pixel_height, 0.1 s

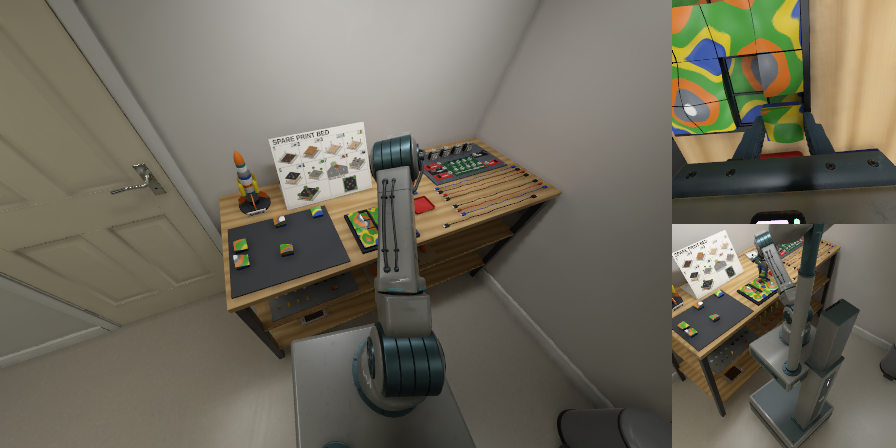R 257 666 702, 1 100 -2, -32 2 95, 44. Base. Camera 715, 0 75 66, 100 0 0

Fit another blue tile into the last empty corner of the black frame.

R394203042500500500490 B500500500
